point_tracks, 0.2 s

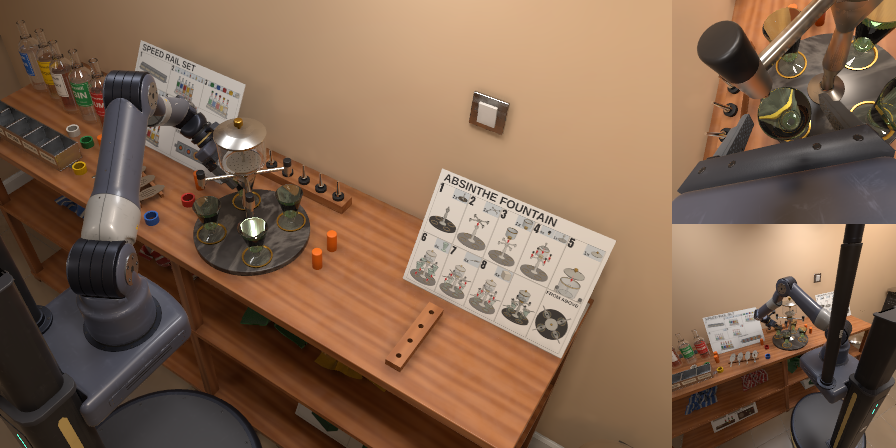R -257 -140 1787, 67 67 32, -35 66 -66, 97. Base. Camera 1290, 0 -71 -71
0: (207.9, 139.5, 1.749)
1: (249.6, 158.3, 1.826)
2: (230.3, 184.6, 1.749)
base: (0.000, 0.000, 0.000)

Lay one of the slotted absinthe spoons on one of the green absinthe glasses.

0: (199.2, 132.1, 1.740)
1: (241.5, 151.1, 1.818)
2: (222.1, 177.4, 1.740)
